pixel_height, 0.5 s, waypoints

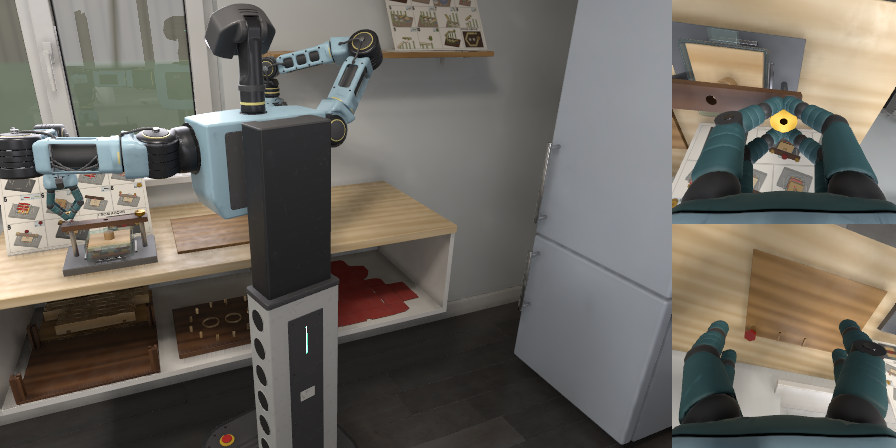R -206 339 1552, 0 100 0, -79 0 -61, 112, tips 19 -66 131, 19 66 131, -19 66 131, -19 -66 131. L -762 498 1270, 0 100 0, -88 0 -47, 0, tips 19 5 129, 19 -7 129, -19 -6 129, -19 6 129. Base. Camera 656, 0 38 92, 100 -1 0

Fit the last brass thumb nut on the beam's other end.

R271137317r500500500 L068217143500500500500t499493497i500511494m500511494r500489495 B500500500
